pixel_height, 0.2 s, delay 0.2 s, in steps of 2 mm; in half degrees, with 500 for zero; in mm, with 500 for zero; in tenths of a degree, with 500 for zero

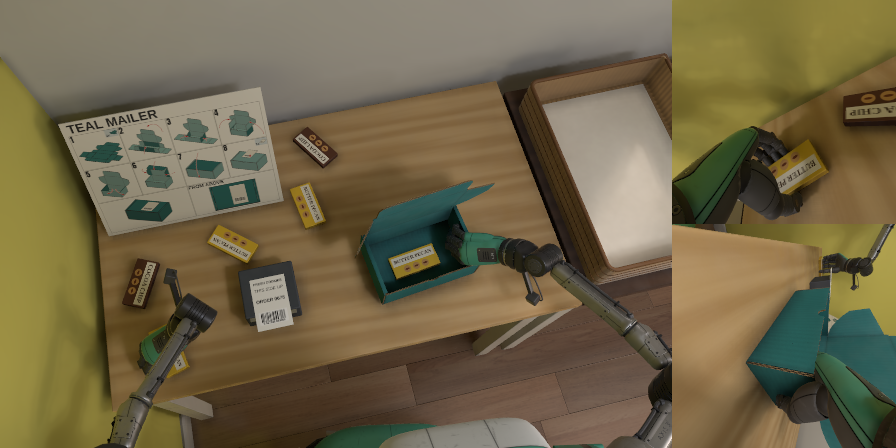R 295 1288 476, -10 71 69, -97 7 -22, 4, tips 14 44 123, 21 62 123, 4 63 124, -12 63 121, -27 63 110. L -367 1306 227, 0 100 0, 88 0 47, 55, tips 15 -12 124, 21 -83 126, 4 -80 125, -13 -81 122, -27 -82 111. Base. Camera 2121, 0 93 37, 100 0 0

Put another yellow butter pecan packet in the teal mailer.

R463240412499500499496t507536478i500485495m500491496r500494498l500499500 L167348407500500500493t500500500i500507500m500502499r500508500l499492498 B500500500
